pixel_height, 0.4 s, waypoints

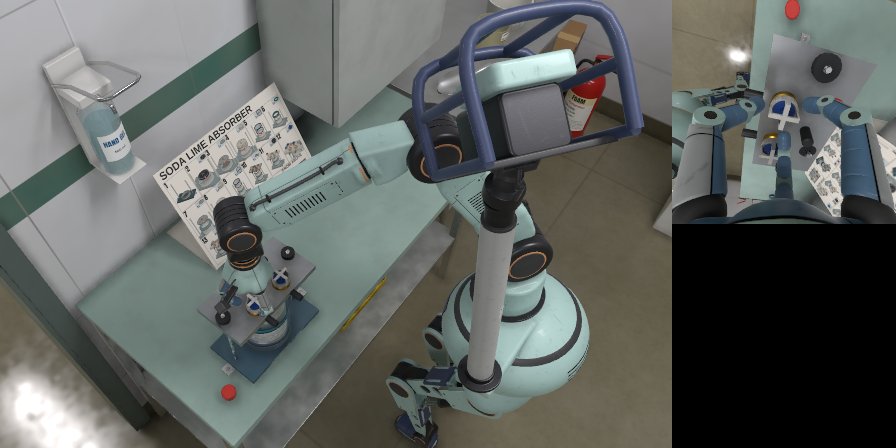R -163 1038 580, 0 100 0, -59 0 81, 50, tips 0 -33 147, 28 16 146, -28 17 147. Base. Camera 1283, 0 80 60, 100 0 0

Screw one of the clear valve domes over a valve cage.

R256284274500500500514t500493500i506504501m494503500 B500500500
